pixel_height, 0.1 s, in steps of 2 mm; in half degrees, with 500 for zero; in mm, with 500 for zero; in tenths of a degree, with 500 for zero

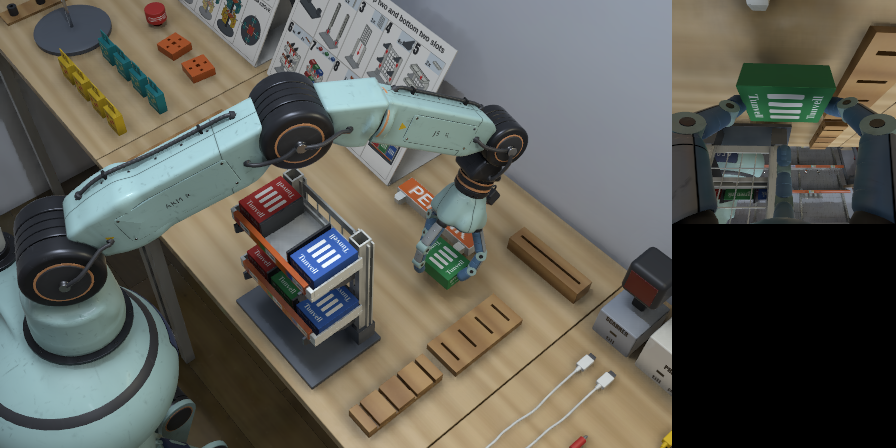R 156 1127 807, -33 90 -29, 24 -22 -95, 79, tips 0 -51 147, 43 29 147, -34 20 146. Base. Camera 2062, -1 79 62, 100 1 0

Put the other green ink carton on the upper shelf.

R435256471500500500470t500517497i482481496m509495497 B500500500
